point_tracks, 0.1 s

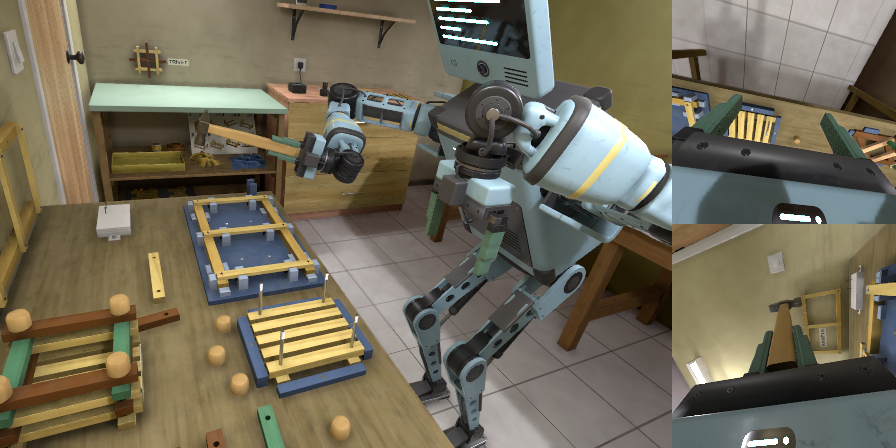R -157 -198 1040, -91 -20 -35, -34 86 38, 26. L 184 33 633, -11 89 45, 40 46 -79, 110. Base. Camera 505, 11 -89 -45
0: (317.0, 157.1, 1.082)
1: (275.5, 136.4, 1.032)
2: (270.5, 153.2, 1.049)
10: (475.0, 171.4, 0.579)
11: (483.2, 267.5, 0.581)
12: (429.5, 225.3, 0.685)
base: (0.000, 0.000, 0.000)

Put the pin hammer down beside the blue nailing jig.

0: (316.3, 156.9, 1.089)
1: (273.7, 141.1, 1.043)
2: (271.5, 148.5, 1.050)
10: (475.3, 171.4, 0.579)
11: (483.5, 267.5, 0.581)
12: (429.8, 225.3, 0.685)
